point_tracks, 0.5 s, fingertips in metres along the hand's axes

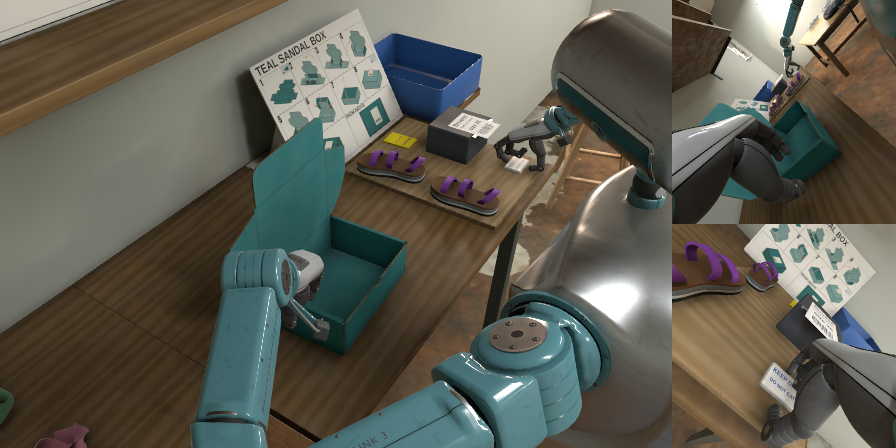R 430 -135 1514, 0 78 63, -82 -36 45, 32, tips 16 14 108, 16 79 109, 6 44 74. L -54 121 940, -9 64 76, -39 68 -62, 40, tips 15 -19 125, 21 -74 126, 4 -74 125. Base. Camera 853, -1 -78 -62
0: (526.2, 121.4, 1.439)
1: (527.4, 169.5, 1.503)
2: (506.5, 162.4, 1.526)
3 thumb: (0.016, 0.014, 0.108)
4 index: (0.016, 0.079, 0.109)
5 middle: (0.006, 0.044, 0.074)
10: (302.9, 256.3, 0.848)
11: (289.7, 321.3, 0.921)
12: (307.0, 289.8, 0.959)
13 thumb: (0.015, -0.019, 0.125)
14 index: (0.021, -0.074, 0.126)
15 middle: (0.004, -0.074, 0.125)
base: (0.000, 0.000, 0.000)

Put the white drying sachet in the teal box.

0: (525.8, 123.5, 1.443)
1: (524.8, 170.6, 1.509)
2: (508.5, 165.1, 1.527)
3 thumb: (0.016, 0.022, 0.106)
4 index: (0.017, 0.070, 0.107)
5 middle: (0.006, 0.044, 0.071)
10: (303.0, 256.0, 0.849)
11: (289.8, 320.8, 0.922)
12: (307.0, 289.7, 0.959)
14 index: (0.021, -0.075, 0.125)
